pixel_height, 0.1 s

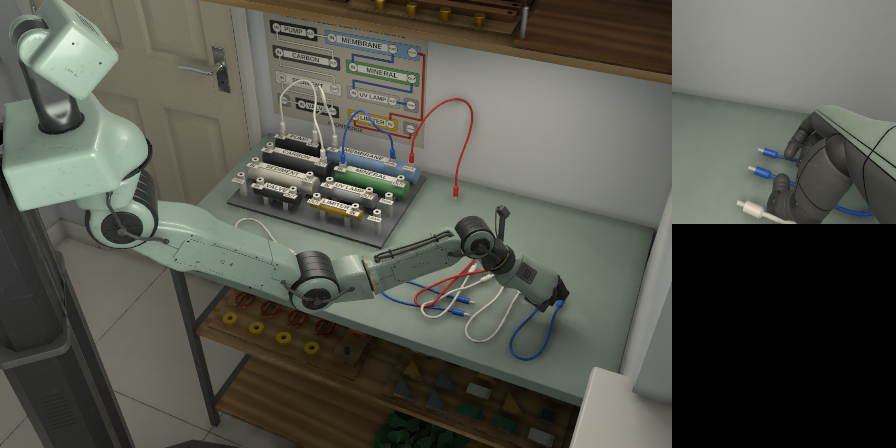R 402 1198 1152, 23 88 41, 82 5 -58, 13, tips 22 34 129, 23 79 131, 8 53 89, -13 49 80. Base. Camera 1249, -3 65 76, 100 4 0

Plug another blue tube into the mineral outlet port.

R537291048500500499501t500500500i500500500m500500500r500500500 B500500500
